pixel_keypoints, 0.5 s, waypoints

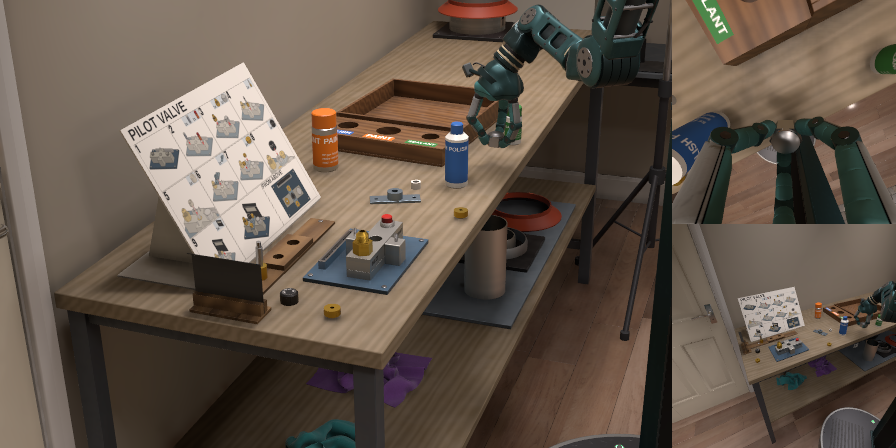R 326 -177 2147, -1 89 45, 99 -5 11, 27, tips 0 -20 153, 20 12 152, -19 11 152. Base. Camera 1636, -3 -91 -40

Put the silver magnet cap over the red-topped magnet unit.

R655245445634327453648326456t500516492i480488489m518490490 B500500500
